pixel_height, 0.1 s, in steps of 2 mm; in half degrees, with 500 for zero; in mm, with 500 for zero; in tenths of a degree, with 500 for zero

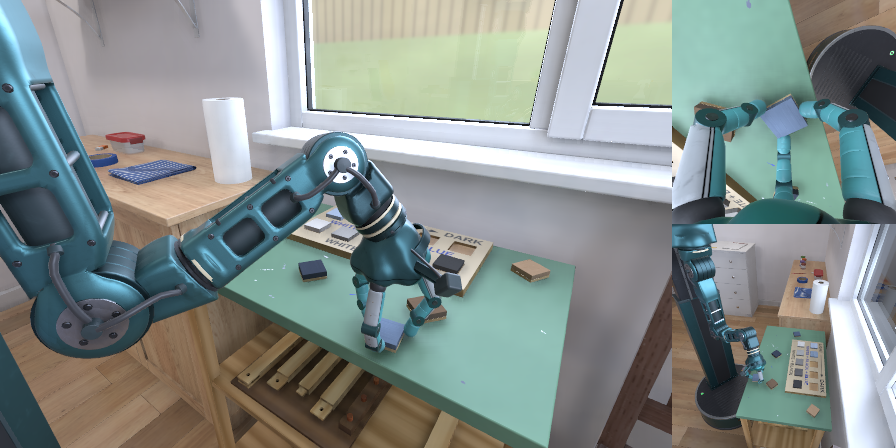R 64 328 377, 0 100 -1, -100 0 -5, 47, tips 0 -33 153, 26 15 151, -28 16 152. Base. Camera 1107, -1 41 91, 100 1 0

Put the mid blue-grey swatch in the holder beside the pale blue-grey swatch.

R386315398500500500485t500505499i499499500m506496498 B500500500
